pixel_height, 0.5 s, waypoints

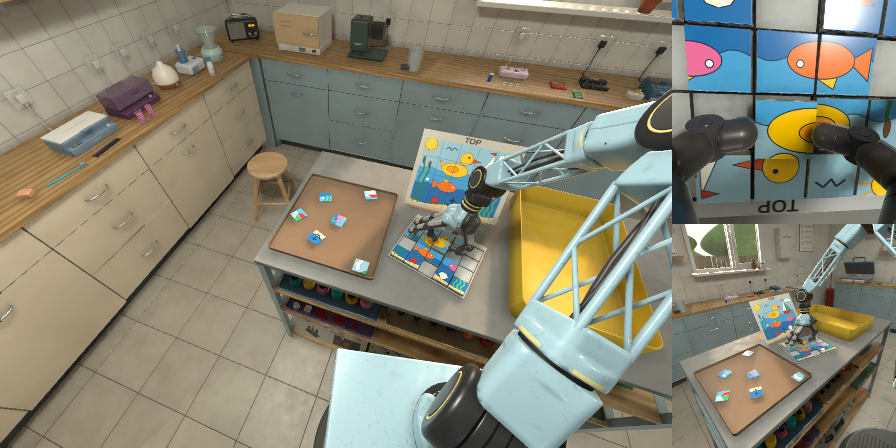R 381 812 559, -23 96 -14, -80 -10 59, 41, tips 0 -32 158, 30 116 164, 0 32 160, -30 117 164. Base. Camera 845, 0 78 63, 100 0 0

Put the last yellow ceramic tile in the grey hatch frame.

R440247018499500502497t500501500i500500500m500498499r500500500 B500500501
